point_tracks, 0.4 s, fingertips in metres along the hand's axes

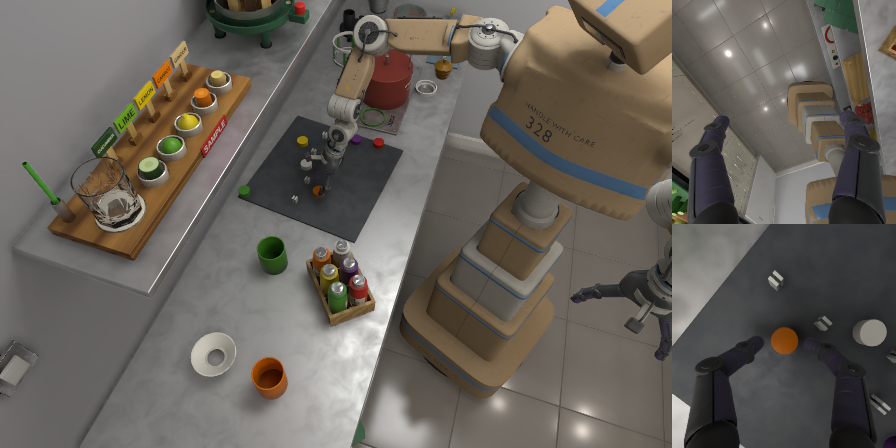R -55 -128 1545, -32 60 73, -23 -80 55, 47, tips 0 -32 146, 0 31 147. L 479 171 811, 1 56 83, -72 -56 40, 126, tips 0 75 146, 0 -74 147. Base. Camera 1260, -1 -56 -83
0: (329.5, 157.4, 1.457)
1: (320.1, 191.3, 1.527)
2: (315.7, 175.7, 1.563)
3 thumb: (0.000, -0.032, 0.146)
4 index: (0.000, 0.031, 0.147)
10: (656.0, 292.3, 0.712)
11: (577.8, 296.7, 0.840)
12: (660.6, 352.6, 0.782)
13 thumb: (0.000, 0.075, 0.146)
14 index: (0.000, -0.074, 0.147)
base: (0.000, 0.000, 0.000)

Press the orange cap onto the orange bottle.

0: (329.6, 162.7, 1.477)
1: (320.4, 195.9, 1.547)
2: (315.9, 180.3, 1.584)
4 index: (0.000, 0.032, 0.147)
10: (656.1, 292.5, 0.712)
11: (577.9, 296.9, 0.840)
12: (660.6, 352.8, 0.782)
